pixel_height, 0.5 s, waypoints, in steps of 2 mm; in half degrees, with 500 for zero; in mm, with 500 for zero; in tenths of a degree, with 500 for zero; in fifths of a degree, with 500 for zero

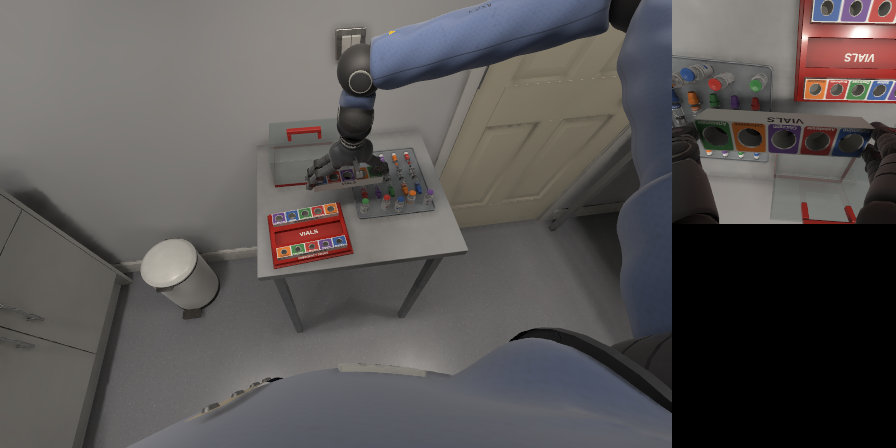R 31 691 598, -3 98 20, -99 0 -17, 152, tips 0 -111 164, 15 111 164, -15 110 166. Base. Head -8 57. Camera 1672, 0 84 54, 100 0 0

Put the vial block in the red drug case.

R311217465499496500500t500510506i500491505m500492505 E500499
